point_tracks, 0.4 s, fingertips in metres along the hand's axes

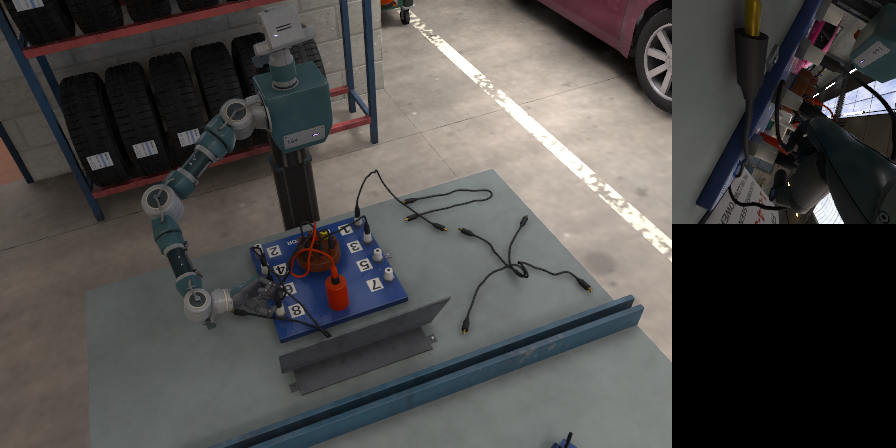R -148 215 1595, 94 33 -11, 32 -68 66, 15, tips 17 26 107, 17 69 108, 7 44 74, -10 41 64, -22 40 58. Base. Camera 1283, -9 -73 -68
0: (239.7, 287.2, 1.608)
1: (277.9, 307.3, 1.583)
2: (282.8, 297.3, 1.606)
3 thumb: (0.017, 0.026, 0.107)
4 index: (0.017, 0.069, 0.108)
5 middle: (0.007, 0.044, 0.074)
6 ring: (-0.010, 0.041, 0.064)
7 little: (-0.022, 0.040, 0.058)
base: (0.000, 0.000, 0.000)

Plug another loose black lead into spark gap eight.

0: (229.7, 284.4, 1.609)
1: (267.7, 304.3, 1.583)
2: (272.7, 294.6, 1.606)
3 thumb: (0.017, 0.027, 0.107)
4 index: (0.017, 0.068, 0.108)
5 middle: (0.006, 0.043, 0.074)
6 ring: (-0.010, 0.040, 0.066)
7 little: (-0.021, 0.040, 0.059)
